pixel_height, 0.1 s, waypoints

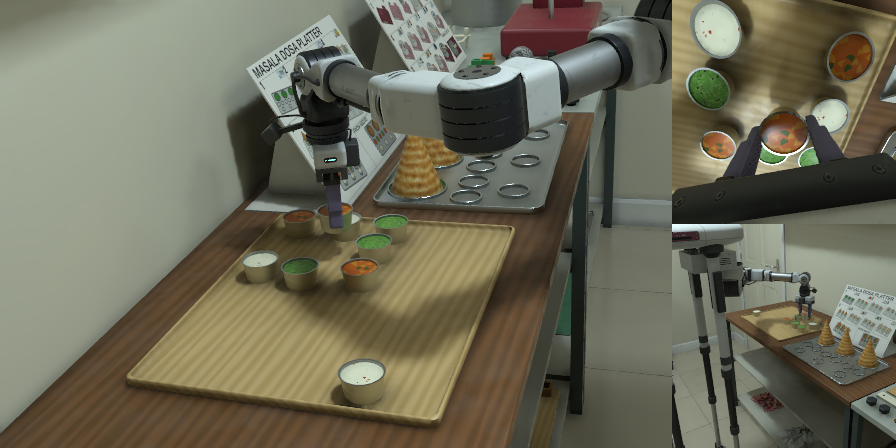R -55 552 1276, 0 100 0, -6 0 100, 54. Base. Camera 631, -4 41 91, 100 10 0

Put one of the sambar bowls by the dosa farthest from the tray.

R353200086500500501497 B501499500
